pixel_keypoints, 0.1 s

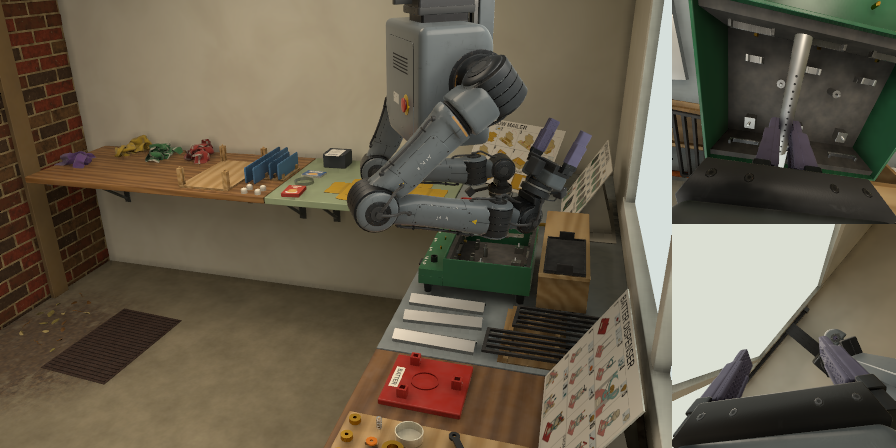R 506 -203 1360, 40 -88 -26, -34 -41 85, 94. L 492 26 1895, 5 92 38, 35 -37 86, 16. Base. Camera 932, -5 -92 -38

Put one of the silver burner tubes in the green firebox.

R702433500 L658467480656521477656526484 B500500500
